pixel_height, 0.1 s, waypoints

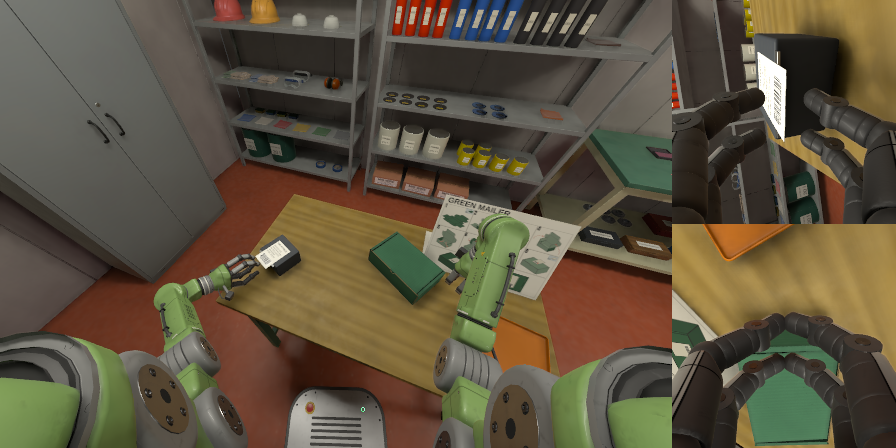R 381 653 318, 0 100 0, -81 0 -59, 0, tips 18 -5 146, 18 8 146, -18 6 146, -18 -7 146. L -308 737 430, 70 34 63, -25 94 -22, 29, tips 19 22 146, 18 -22 146, -18 -22 146, -18 22 147. Base. Camera 823, 0 76 65, 100 0 0

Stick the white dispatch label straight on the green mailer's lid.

R457282170500500500500t500502499i500497498m500496498r500503498 L259262081500499500501t500500500i500500500m500500500r500500500 B500500500
